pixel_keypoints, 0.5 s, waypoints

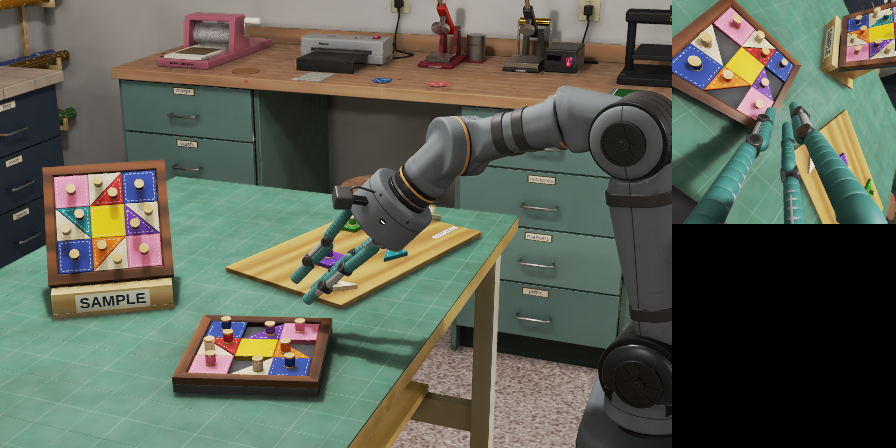R -36 87 1421, -65 63 42, -71 -70 -4, 27. Camera 641, -2 -94 -34

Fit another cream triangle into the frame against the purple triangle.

R546487562514567578498530587
